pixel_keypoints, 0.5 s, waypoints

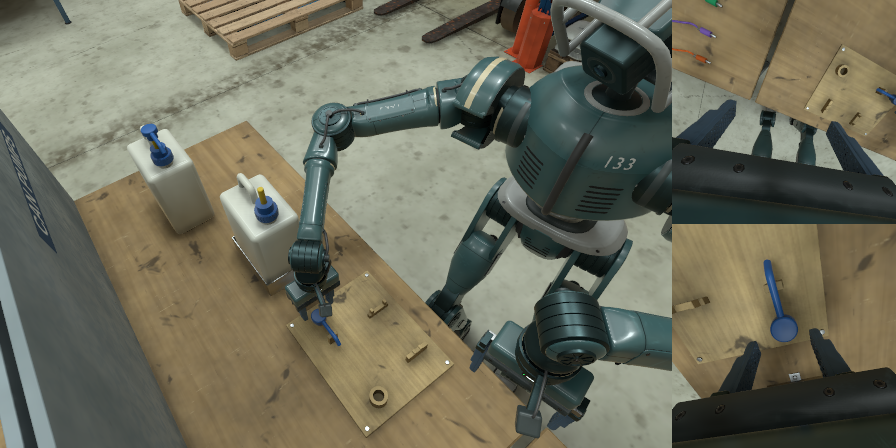R -45 193 1006, 5 62 78, -82 48 -32, 60. L 253 236 611, 5 62 78, -74 -50 44, 110. Base. Camera 1718, -5 -62 -78

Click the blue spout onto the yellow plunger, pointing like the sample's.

R477589508495614508468642507 L704699500 B500500500
